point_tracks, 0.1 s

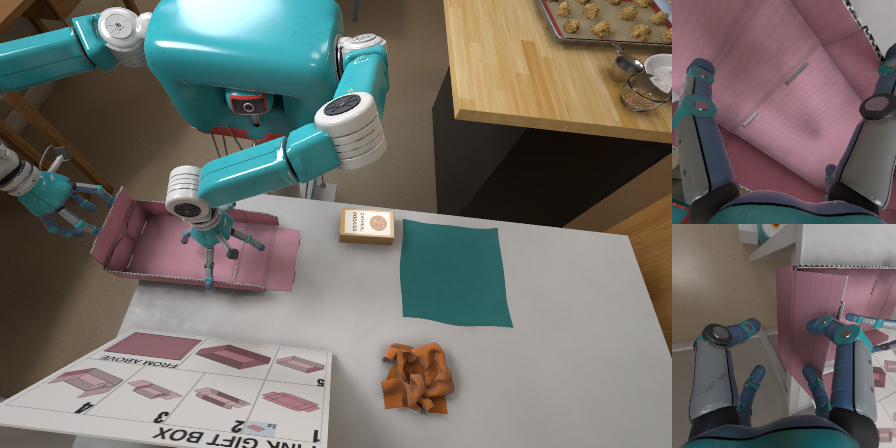R -506 -12 675, 32 48 81, 60 56 -57, 69, tips 0 -42 123, 41 0 123, 0 41 123, -42 0 123. L -255 48 734, -4 47 88, -8 88 -48, 126, tips 0 102 103, 86 0 115, 0 -101 104, -87 0 114. Base. Camera 1488, 5 -46 -88
0: (30.6, 184.0, 0.577)
1: (89.4, 206.1, 0.700)
2: (97.0, 229.6, 0.649)
3: (0.000, -0.042, 0.123)
4: (0.041, 0.000, 0.123)
5: (0.000, 0.041, 0.123)
6: (-0.042, 0.000, 0.123)
10: (206.2, 218.5, 0.628)
11: (214.5, 274.7, 0.699)
12: (230.4, 216.3, 0.769)
13: (0.000, 0.102, 0.103)
14: (0.086, 0.000, 0.115)
15: (0.000, -0.101, 0.104)
16: (-0.087, 0.000, 0.114)
base: (0.000, 0.000, 0.000)

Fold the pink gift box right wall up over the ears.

0: (38.0, 184.3, 0.574)
1: (92.3, 205.9, 0.698)
2: (102.1, 230.6, 0.651)
3: (0.000, -0.041, 0.123)
4: (0.041, 0.000, 0.122)
10: (206.9, 219.1, 0.633)
11: (215.2, 275.1, 0.703)
12: (231.0, 217.0, 0.773)
13: (0.000, 0.101, 0.104)
14: (0.087, 0.000, 0.115)
15: (0.000, -0.096, 0.108)
16: (-0.088, 0.000, 0.115)
